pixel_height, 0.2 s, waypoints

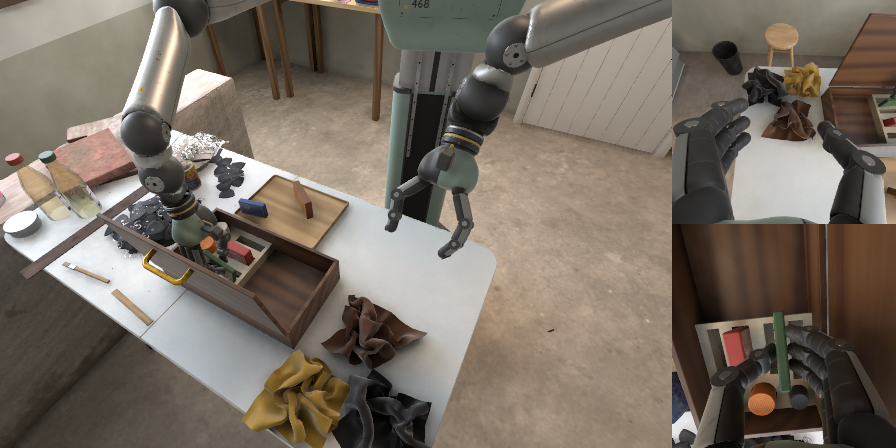R -293 636 470, 19 97 -15, -52 -4 -86, 8, tips 0 -15 145, 23 10 146, 0 11 146, -23 10 146. L 116 451 377, -41 70 -58, -82 0 57, 79, tips 0 49 145, 23 -48 146, 0 -47 147, -23 -48 146. Base. Camera 729, -3 74 67, 100 4 0

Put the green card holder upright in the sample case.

R217263089500500501492t500510496i500492497m500497499r500494498 L419233279500500500501t500500500i500500500m500500500r500500500 B500500500
